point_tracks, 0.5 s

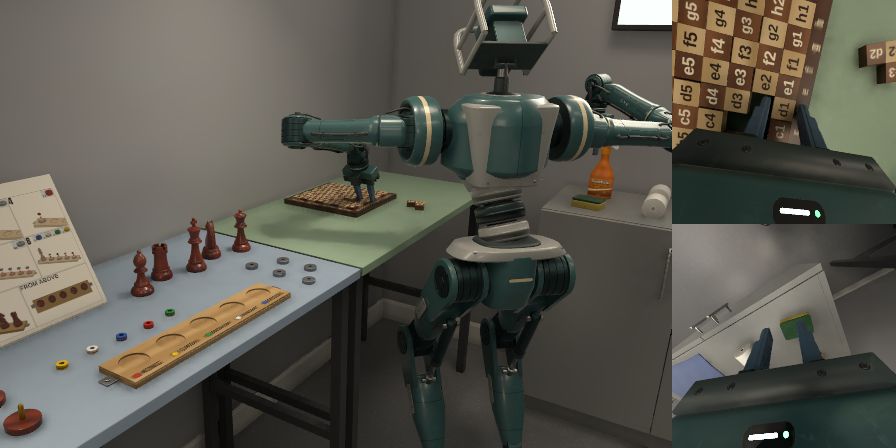R 812 -237 1933, -1 95 32, -66 -24 71, 34. L 100 -90 2014, 21 77 60, 84 17 -52, 38. Base. Camera 1373, 2 -95 -31
0: (593.1, 111.6, 1.895)
1: (596.0, 150.6, 1.914)
2: (579.8, 147.9, 1.953)
10: (358.3, 166.5, 1.942)
11: (372.5, 197.6, 1.999)
12: (357.7, 194.9, 2.029)
base: (0.000, 0.000, 0.000)

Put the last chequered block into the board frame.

0: (593.1, 111.6, 1.896)
1: (595.9, 150.6, 1.914)
2: (579.7, 148.0, 1.953)
10: (359.4, 162.4, 1.939)
11: (372.8, 193.7, 1.997)
12: (358.7, 191.2, 2.024)
